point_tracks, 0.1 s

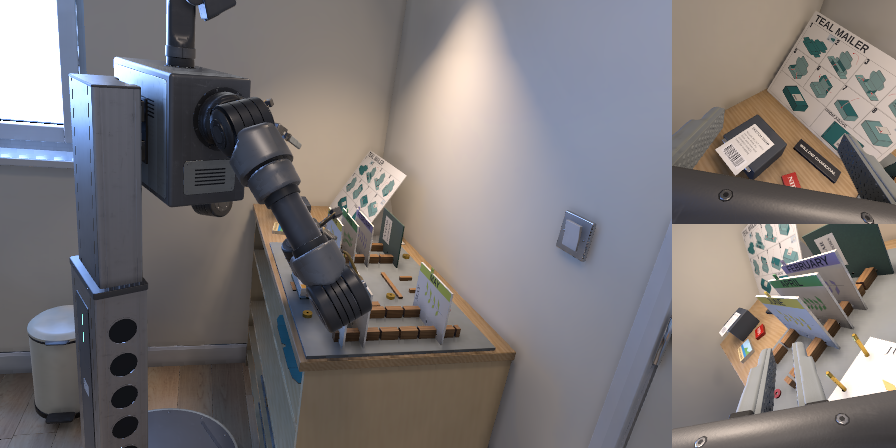R -39 17 1406, 18 -5 98, 78 61 -11, 18. L -181 -292 1772, 47 29 83, 79 27 -55, 110. Base. Camera 652, 12 -94 -33
0: (311.6, 231.8, 1.288)
1: (316.0, 225.0, 1.408)
2: (326.4, 233.2, 1.404)
10: (264.5, 125.9, 1.672)
11: (298.1, 144.5, 1.737)
12: (271.3, 137.9, 1.808)
base: (0.000, 0.000, 0.000)

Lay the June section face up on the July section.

0: (329.1, 227.1, 1.311)
1: (324.7, 223.5, 1.432)
2: (336.6, 229.0, 1.431)
10: (264.5, 125.9, 1.673)
11: (298.1, 144.6, 1.737)
12: (271.3, 137.9, 1.808)
